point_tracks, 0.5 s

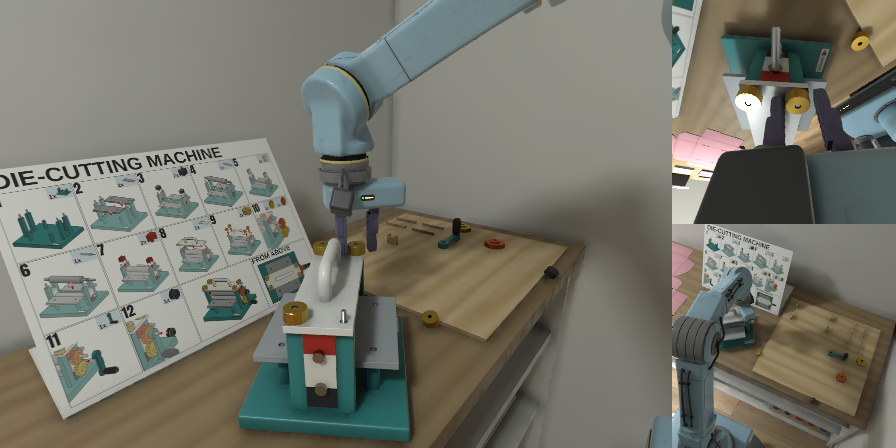R 14 28 526, 3 95 32, 99 -8 15, 30. Base. Camera 336, -3 -95 -32
0: (343.4, 155.7, 0.488)
1: (327.7, 244.6, 0.522)
2: (363.0, 241.4, 0.530)
base: (0.000, 0.000, 0.000)

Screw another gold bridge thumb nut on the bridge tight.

0: (351.0, 156.7, 0.476)
1: (346.8, 252.8, 0.493)
2: (357.4, 239.4, 0.537)
